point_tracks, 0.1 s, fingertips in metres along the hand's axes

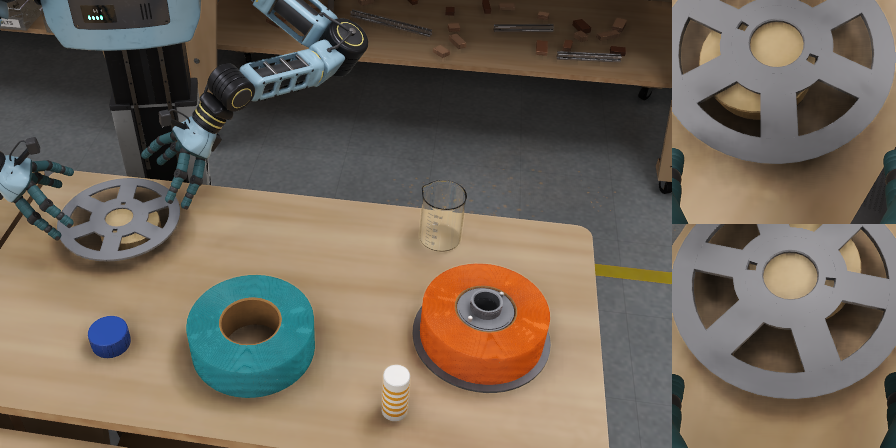R -507 -40 1528, 67 43 60, 22 66 -72, 112, tips 19 -73 127, 19 74 127, -19 73 127, -19 -73 127. L -326 -87 1576, -61 75 27, -45 -61 65, 112, tips 19 73 127, 19 -73 127, -19 -73 127, -19 73 127. Base. Camera 1089, -1 -73 -68
0: (2.5, 171.2, 1.455)
1: (62.2, 179.2, 1.575)
2: (61.2, 224.9, 1.481)
3 thumb: (0.019, -0.073, 0.127)
4 index: (0.019, 0.074, 0.127)
5 middle: (-0.019, 0.073, 0.127)
6 ring: (-0.019, -0.073, 0.127)
10: (199.6, 128.9, 1.543)
11: (153.9, 158.5, 1.619)
12: (175.6, 197.9, 1.533)
13 thumb: (0.019, 0.073, 0.127)
14 index: (0.019, -0.073, 0.127)
15 middle: (-0.019, -0.073, 0.127)
16 ring: (-0.019, 0.073, 0.127)
base: (0.000, 0.000, 0.000)

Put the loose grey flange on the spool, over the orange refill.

0: (4.1, 180.7, 1.463)
1: (63.4, 188.0, 1.582)
2: (62.5, 234.0, 1.488)
10: (199.1, 137.5, 1.547)
11: (153.5, 166.6, 1.624)
12: (175.2, 206.3, 1.537)
13 thumb: (0.019, 0.074, 0.126)
